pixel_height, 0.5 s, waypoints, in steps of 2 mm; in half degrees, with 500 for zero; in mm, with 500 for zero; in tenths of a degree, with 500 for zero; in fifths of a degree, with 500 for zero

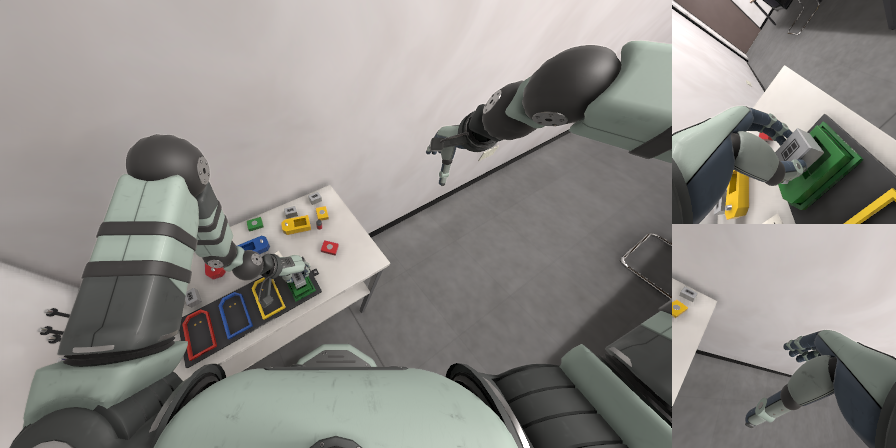R 223 340 386, 0 100 0, 0 0 100, 81, tips 13 -10 103, 18 89 104, 3 90 105, -11 90 102. L -119 670 251, 0 100 0, -87 0 -50, 28, tips 12 -19 104, 19 -59 105, 6 -59 105, -8 -36 47. Base. Head 0 56. Camera 1555, 0 83 56, 100 0 0

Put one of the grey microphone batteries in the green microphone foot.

R436164607 L296277436500500500486t503476492i499514496m499513495r500501501 B500500500 E498499
